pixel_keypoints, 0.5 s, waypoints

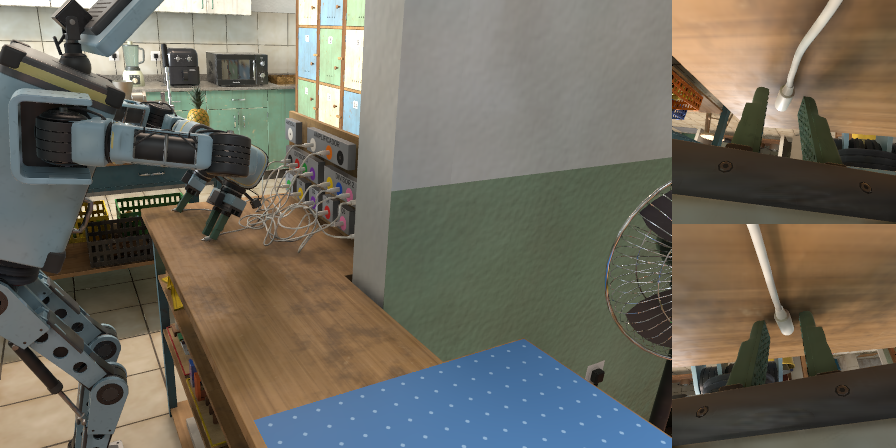R -350 25 1482, -43 90 -9, 70 27 -66, 28. L -494 -57 1693, -59 78 21, 12 35 -93, 28. Base. Camera 568, 3 -94 -35

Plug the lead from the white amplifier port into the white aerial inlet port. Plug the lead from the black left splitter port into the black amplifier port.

R394457500373513494376515507 L365428501345475508345472493 B500500500
